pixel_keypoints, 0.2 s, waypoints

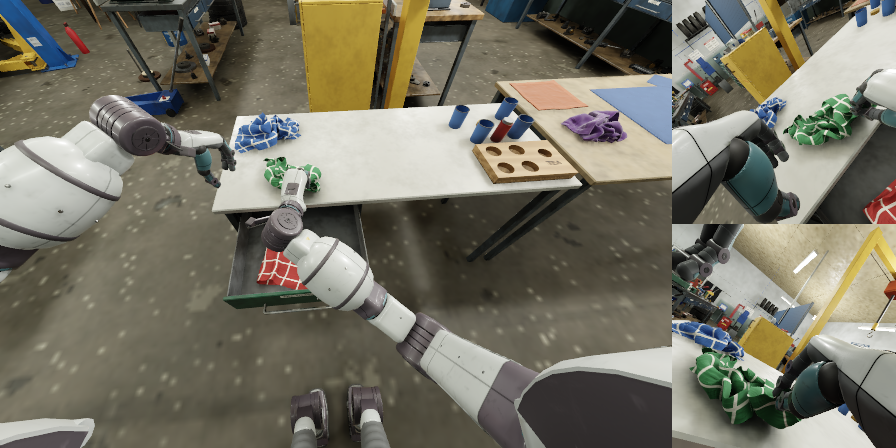R -114 -125 751, 11 -11 99, 12 -98 -12, 0, tips 22 55 153, 33 66 155, 5 62 155. L -336 -150 663, -1 55 84, -25 81 -53, 51, tips 21 -22 153, 30 -93 155, 6 -93 154. Base. Camera 1445, 0 -55 -84

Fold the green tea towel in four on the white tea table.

R454423473465438478466426478t503530486i496482492m501488493 L367371500t500500500i500499500m500500499 B500500500
